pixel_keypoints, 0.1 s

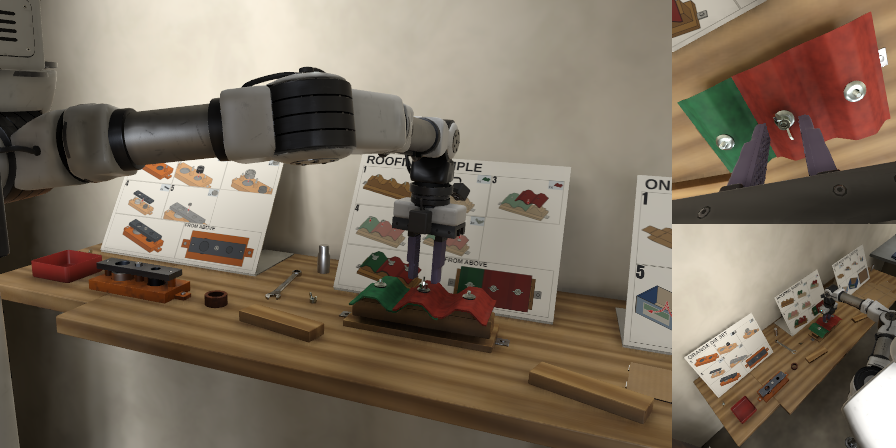R 149 83 985, -4 97 22, 84 15 -52, 30. Base. Camera 396, 3 -97 -22

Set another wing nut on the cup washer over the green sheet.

R581443503563543503590551503 B500500500
